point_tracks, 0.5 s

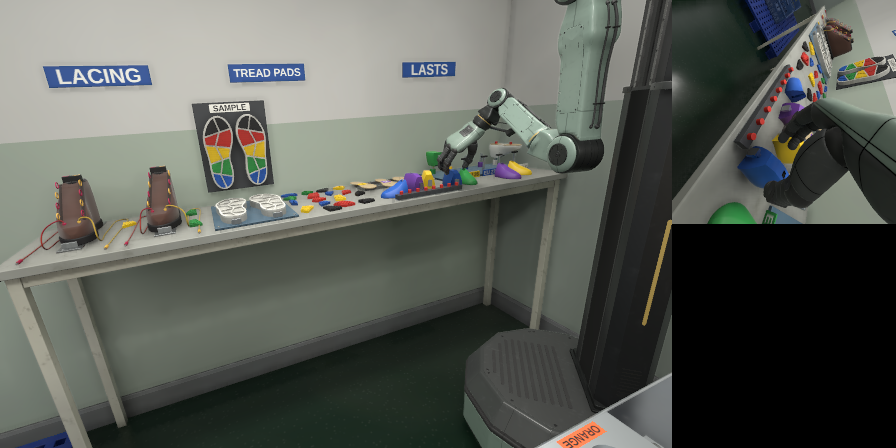R 451 -215 1257, 2 67 74, -95 24 -18, 63, tips 19 15 148, 30 97 150, 8 97 150, -13 48 79. Base. Camera 1111, -7 -95 -31
0: (462.9, 138.7, 1.168)
1: (464.3, 163.7, 1.265)
2: (444.7, 168.2, 1.249)
3: (0.019, 0.015, 0.148)
4: (0.030, 0.097, 0.150)
5: (0.008, 0.097, 0.150)
6: (-0.013, 0.048, 0.079)
base: (0.000, 0.000, 0.000)

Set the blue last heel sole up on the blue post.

0: (461.0, 150.7, 1.192)
1: (462.5, 174.4, 1.288)
2: (443.4, 178.9, 1.273)
3: (0.019, 0.016, 0.148)
6: (-0.013, 0.049, 0.079)
